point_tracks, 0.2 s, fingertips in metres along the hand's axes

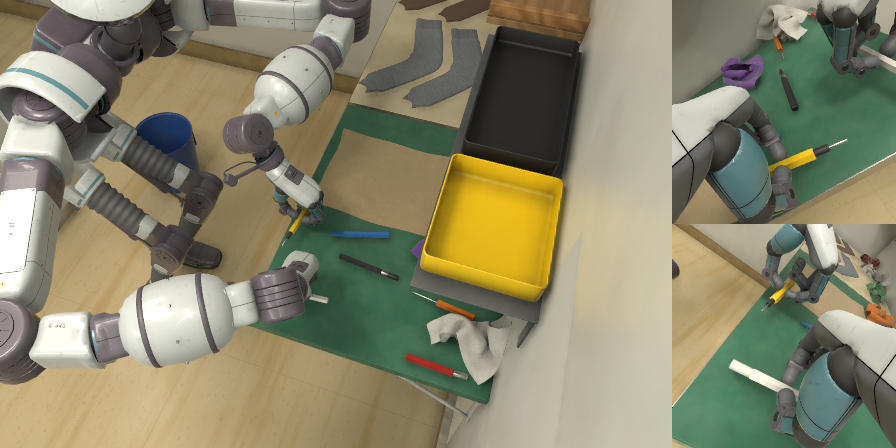R -78 150 1205, 2 57 82, 33 -78 53, 0, tips 24 43 133, 27 70 136, 9 56 81. L -80 -11 1313, 1 57 82, -93 -29 21, 0, tips 24 -42 133, 27 -69 136, 9 -55 82. Base. Camera 1918, -1 -56 -83
0: (294.7, 264.6, 1.106)
1: (297.2, 296.9, 1.200)
2: (300.6, 289.0, 1.210)
3 thumb: (0.024, 0.043, 0.133)
4 index: (0.027, 0.070, 0.136)
5 middle: (0.009, 0.056, 0.081)
10: (297.6, 186.4, 1.214)
11: (297.0, 217.0, 1.315)
12: (304.9, 219.4, 1.311)
13 thumb: (0.024, -0.042, 0.133)
14 index: (0.027, -0.069, 0.136)
15 middle: (0.009, -0.055, 0.082)
base: (0.000, 0.000, 0.000)

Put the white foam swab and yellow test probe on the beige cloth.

3 thumb: (0.025, 0.047, 0.132)
4 index: (0.028, 0.066, 0.133)
10: (299.5, 185.3, 1.216)
11: (298.8, 215.9, 1.316)
12: (306.7, 218.4, 1.312)
13 thumb: (0.025, -0.046, 0.132)
14 index: (0.028, -0.065, 0.134)
15 middle: (0.009, -0.054, 0.082)
base: (0.000, 0.000, 0.001)
